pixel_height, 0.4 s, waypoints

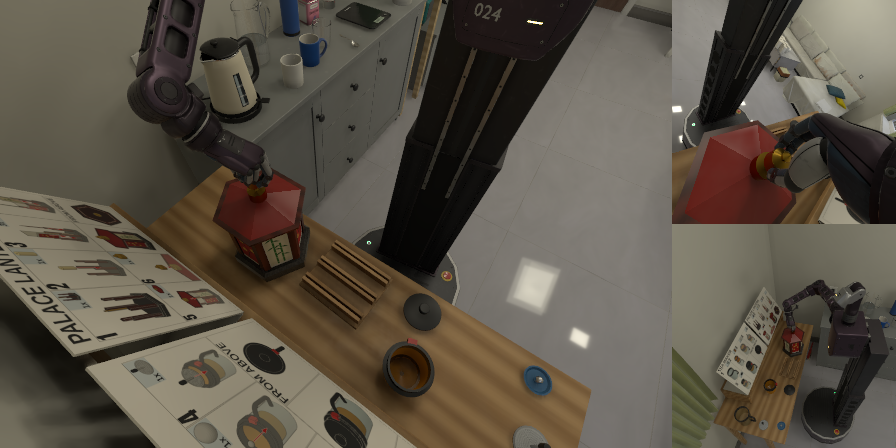R -155 462 395, -3 100 1, 99 3 -10, 20, tips 13 22 104, 20 55 105, 5 54 105, -9 36 47, -18 35 43. Base. Camera 732, 1 84 54, 100 -1 0

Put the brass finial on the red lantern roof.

R252180264500501499485t502523492i497488496m500491496r500500500l500500500 B500500500
